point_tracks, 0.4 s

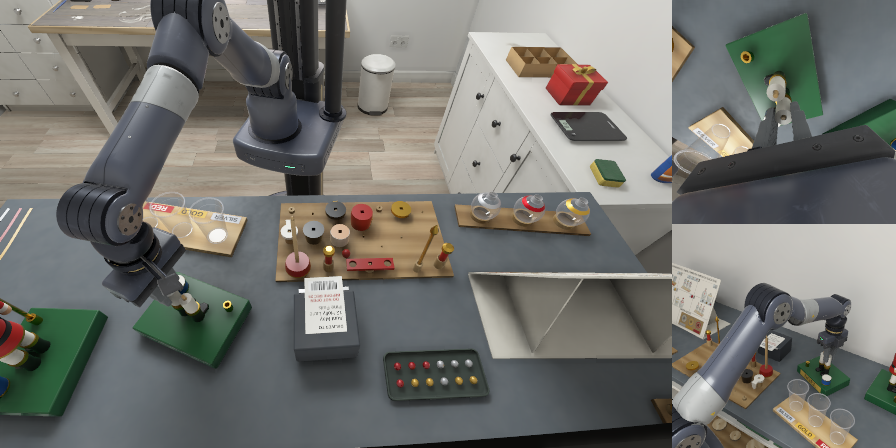R -298 122 581, -4 60 80, -37 74 -57, 21. Base. Camera 667, 3 -61 -79
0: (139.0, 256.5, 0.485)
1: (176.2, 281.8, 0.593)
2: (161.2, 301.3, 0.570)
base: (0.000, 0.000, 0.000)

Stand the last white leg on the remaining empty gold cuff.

0: (141.9, 259.9, 0.494)
1: (174.5, 289.0, 0.595)
2: (167.2, 298.5, 0.583)
